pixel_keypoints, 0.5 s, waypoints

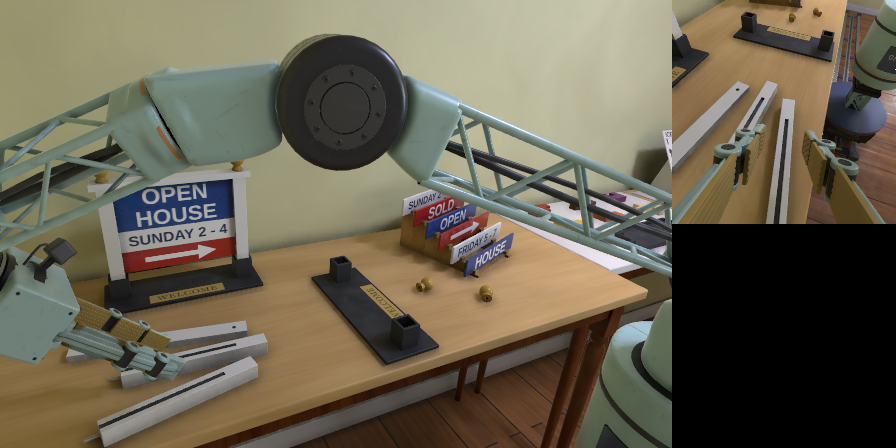R -267 193 669, 54 49 68, 61 34 -72, 54. Base. Camera 566, 4 -92 -40

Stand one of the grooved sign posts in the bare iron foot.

R245672504311690504327731504 B500500500
